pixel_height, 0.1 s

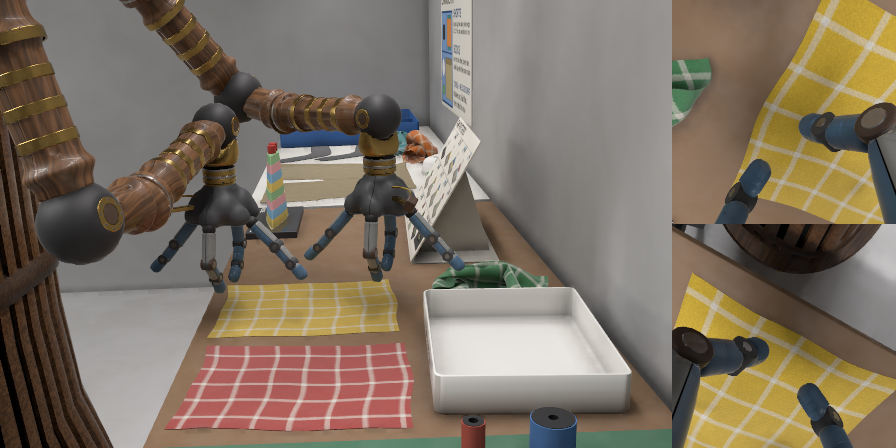R -222 452 1351, -1 100 -1, 28 1 96, 42, tips 0 -31 179, 144 0 159, 0 31 179, -146 0 157. L 67 450 1370, -1 100 0, -33 0 -94, 42, tips 0 31 179, 145 0 159, 0 -30 179, -144 0 160. Base. Camera 522, -1 26 97, 100 4 0

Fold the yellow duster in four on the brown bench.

R227281056501502499499t500500499i503500498m500500500r500500500 L384276054500497499501i502500499m500500500r497500497 B500500500
